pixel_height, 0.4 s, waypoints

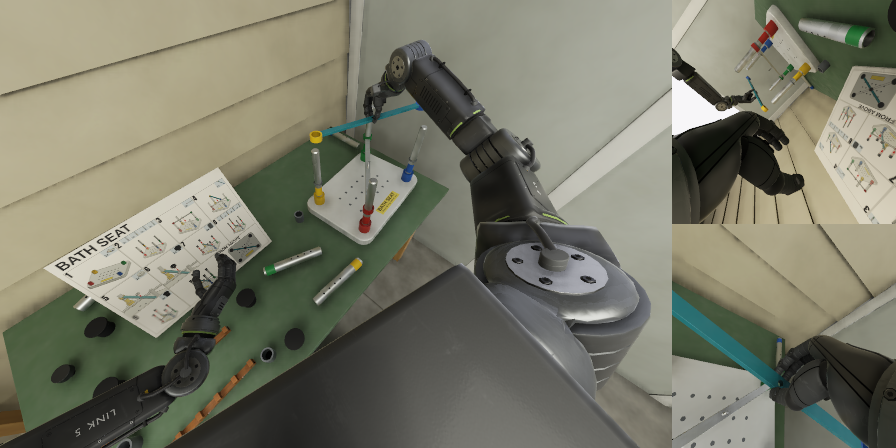R 111 381 658, 0 100 1, -43 -1 90, 13, tips 12 26 104, 20 51 105, 5 52 105, -9 36 47, -18 35 42. L -287 476 207, -60 -4 80, -80 -2 -60, 42, tips 13 -12 104, 18 -67 105, 4 -67 105, -10 -67 102, -23 -68 92. Base. Camera 712, 0 82 57, 100 0 0

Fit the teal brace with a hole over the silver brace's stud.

R373125315501512500487t503518494i498491497m499491496r500499500l500500500 L209266236500500500501t500500500i500500500m500500500r500500500l500500500 B500500500
